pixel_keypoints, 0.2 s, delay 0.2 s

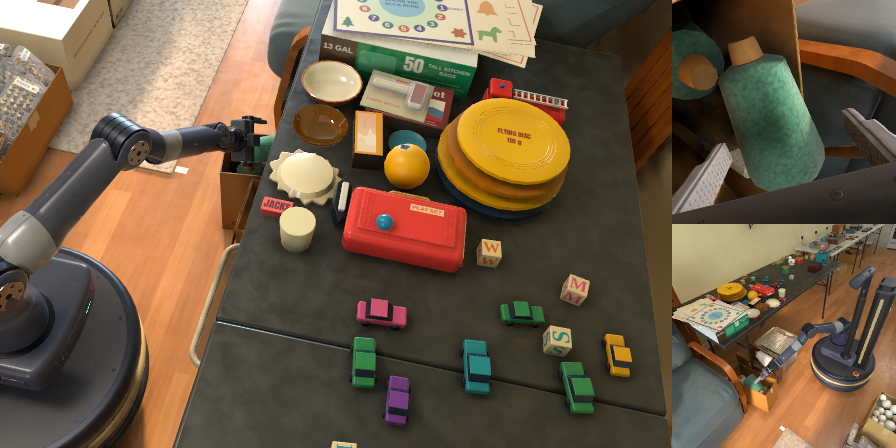R -208 -229 1854, 45 -5 89, -1 -100 -5, 107. Camera 1683, 11 -59 -80

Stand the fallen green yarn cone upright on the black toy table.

R405377509430415508430347508
